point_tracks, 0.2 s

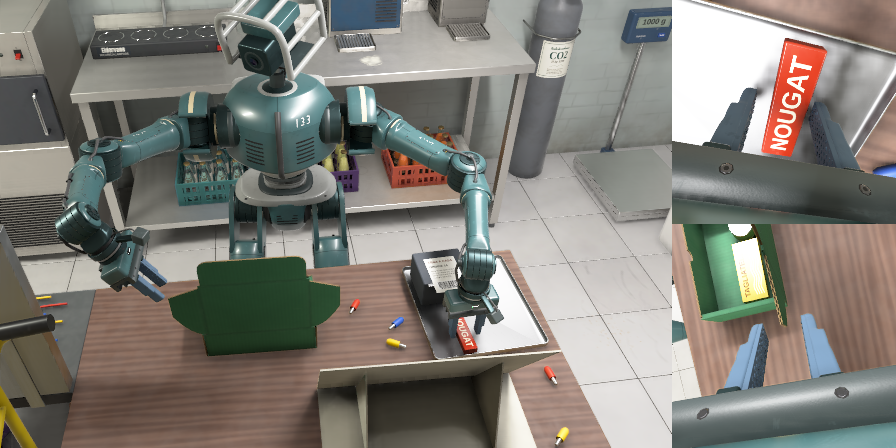R -354 128 1246, 52 62 59, 8 65 -76, 32. L 297 243 1436, 0 76 65, -98 12 -14, 49. Base. Camera 1132, 0 -77 -64
0: (113.2, 251.4, 1.176)
1: (158.9, 277.9, 1.266)
2: (155.4, 296.7, 1.226)
10: (471.4, 292.9, 1.359)
11: (449.6, 331.1, 1.432)
12: (478.5, 326.8, 1.441)
base: (0.000, 0.000, 0.000)

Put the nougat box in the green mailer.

0: (113.2, 251.2, 1.175)
1: (158.9, 277.7, 1.265)
2: (155.5, 296.5, 1.226)
10: (471.5, 292.7, 1.358)
11: (450.4, 330.8, 1.431)
12: (478.0, 326.7, 1.440)
